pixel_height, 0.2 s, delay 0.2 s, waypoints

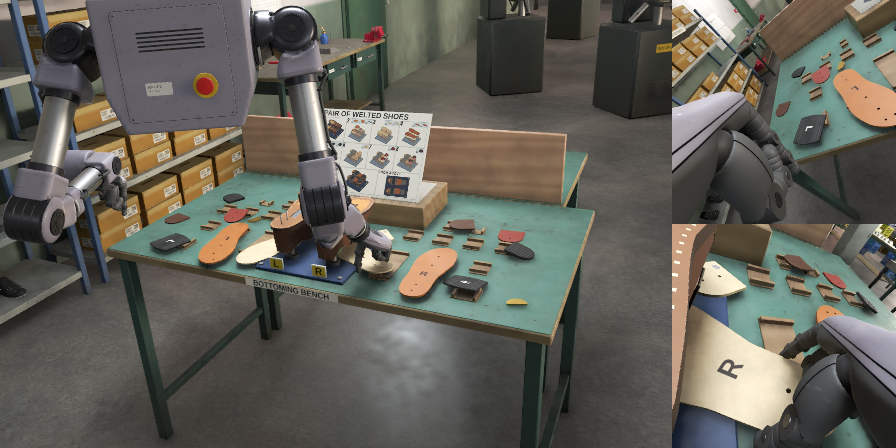R 45 824 1594, -9 98 15, 88 1 47, 52, tips 15 3 125, 25 96 127, 5 44 69, -11 40 61, -27 38 55. L -623 617 1592, -1 99 16, -13 16 -98, 0, tips 21 -44 80, 20 -45 124, 5 -43 75, -11 -40 66, -27 -38 60. Base. Camera 837, -3 40 92, 100 7 0

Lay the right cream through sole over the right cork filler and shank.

R378263019500499500486t501509501i499492501m500500496r500501497l500501497 L121211220t500500500i500498500m500500500r500500500l500500500 B500500500
